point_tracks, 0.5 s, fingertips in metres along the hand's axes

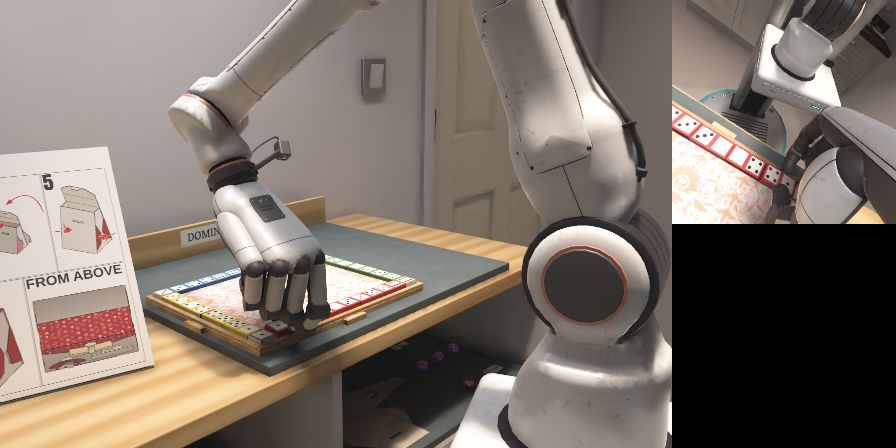R -69 136 861, -5 94 34, 69 28 -67, 9, tips 24 44 155, 25 85 157, 9 64 89, -14 60 79, -31 59 72. Base. Camera 372, -2 -97 -24
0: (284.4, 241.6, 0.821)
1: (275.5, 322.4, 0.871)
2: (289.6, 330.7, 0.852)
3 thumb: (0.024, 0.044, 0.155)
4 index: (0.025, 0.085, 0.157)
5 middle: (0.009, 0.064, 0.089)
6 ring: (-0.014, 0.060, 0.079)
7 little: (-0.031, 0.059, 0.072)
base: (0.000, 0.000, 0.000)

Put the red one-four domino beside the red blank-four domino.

0: (281.8, 243.2, 0.827)
1: (278.8, 327.2, 0.869)
2: (288.6, 332.1, 0.855)
3 thumb: (0.024, 0.051, 0.152)
4 index: (0.026, 0.078, 0.154)
6 ring: (-0.014, 0.061, 0.079)
7 little: (-0.030, 0.059, 0.073)
